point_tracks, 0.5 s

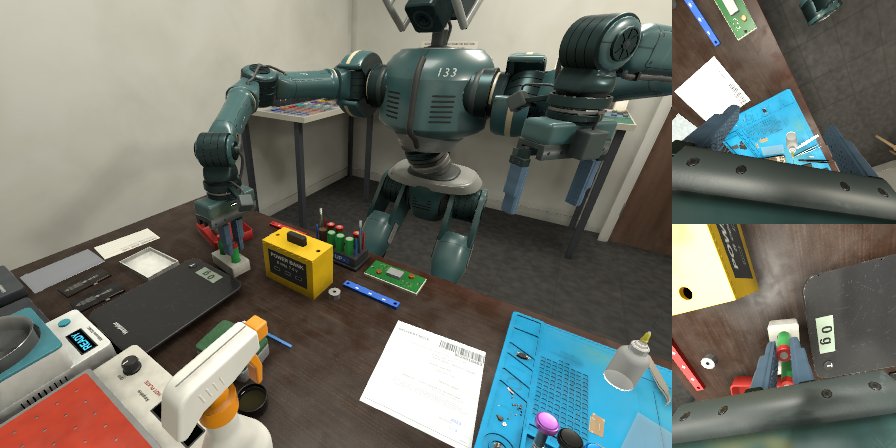R -218 48 689, -1 87 49, -57 40 -72, 16. L 315 -36 493, -1 88 48, 97 -12 23, 110. Base. Camera 436, 0 -88 -48
0: (223.7, 193.7, 0.631)
1: (239.4, 241.6, 0.702)
2: (225.8, 249.3, 0.676)
10: (570.7, 118.2, 0.435)
11: (576.3, 195.5, 0.508)
12: (506.1, 203.9, 0.478)
base: (0.000, 0.000, 0.000)

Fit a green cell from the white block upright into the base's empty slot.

0: (221.3, 172.9, 0.611)
1: (236.1, 225.2, 0.680)
2: (225.1, 230.9, 0.659)
10: (570.7, 118.1, 0.435)
11: (576.3, 195.4, 0.508)
12: (506.2, 203.8, 0.478)
